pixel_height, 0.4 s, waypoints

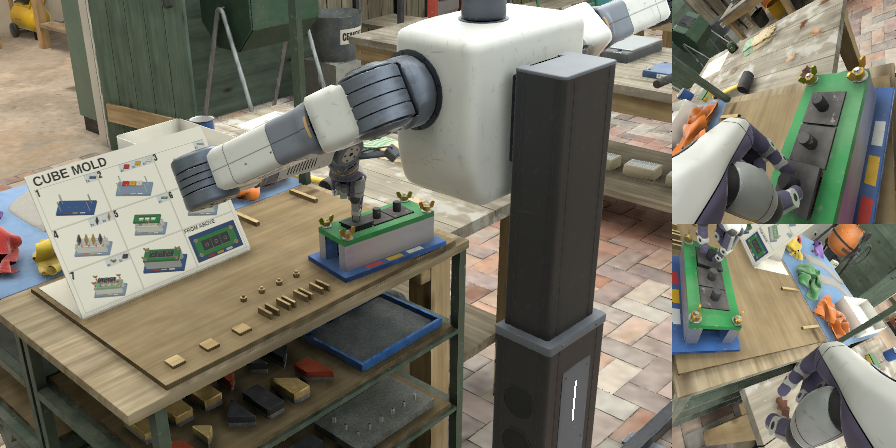R 285 659 1897, 0 100 0, -99 0 11, 11, tips 15 29 125, 15 66 126, 7 44 74, -10 40 66, -21 39 60. L 14 737 1686, 0 100 0, -14 0 -99, 5, tips 17 -32 124, 16 -59 126, 7 -45 63, -10 -43 56, -22 -42 51. Base. Camera 861, -2 41 91, 100 4 0

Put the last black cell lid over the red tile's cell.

R469140203t500499500i500500500m500500499r500500500l500500500 L356210129500500500495t500490497i502510497m500500500r500500500l500500500 B500500500
